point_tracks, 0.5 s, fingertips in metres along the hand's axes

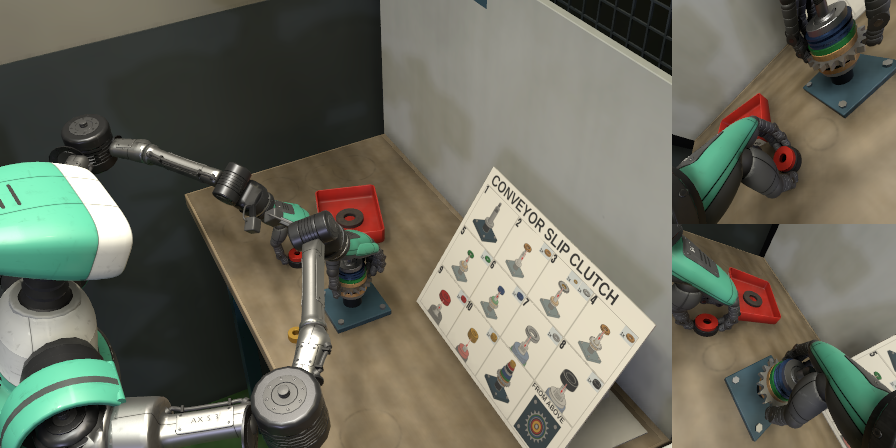R 25 98 1524, 7 77 64, 58 -55 60, 70, tips 15 5 124, 21 90 125, 4 90 126, -13 82 121, -28 86 109. L -77 65 1671, 6 77 63, -97 20 -15, 36, tips 15 -21 124, 23 -72 125, 6 -72 125, -10 -40 61, -21 -40 55. Base. Camera 1117, -6 -77 -63
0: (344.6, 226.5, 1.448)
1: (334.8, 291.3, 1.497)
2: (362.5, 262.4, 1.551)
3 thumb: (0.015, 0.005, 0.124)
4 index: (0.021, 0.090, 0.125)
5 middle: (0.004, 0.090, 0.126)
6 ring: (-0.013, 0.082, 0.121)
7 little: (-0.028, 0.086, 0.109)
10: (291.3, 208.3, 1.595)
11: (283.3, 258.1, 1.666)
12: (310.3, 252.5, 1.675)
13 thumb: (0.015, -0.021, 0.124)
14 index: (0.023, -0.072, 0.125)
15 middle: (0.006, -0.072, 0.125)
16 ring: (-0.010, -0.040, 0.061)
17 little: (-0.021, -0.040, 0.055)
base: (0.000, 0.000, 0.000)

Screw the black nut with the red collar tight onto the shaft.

0: (344.6, 228.8, 1.451)
1: (337.2, 290.9, 1.505)
2: (360.3, 266.8, 1.550)
3 thumb: (0.016, 0.042, 0.118)
4 index: (0.020, 0.067, 0.123)
5 middle: (0.005, 0.077, 0.124)
6 ring: (-0.012, 0.081, 0.121)
10: (291.1, 209.3, 1.596)
11: (286.4, 258.2, 1.668)
12: (306.2, 254.2, 1.675)
13 thumb: (0.015, -0.029, 0.123)
14 index: (0.023, -0.068, 0.124)
15 middle: (0.006, -0.067, 0.124)
16 ring: (-0.011, -0.042, 0.056)
17 little: (-0.021, -0.041, 0.051)
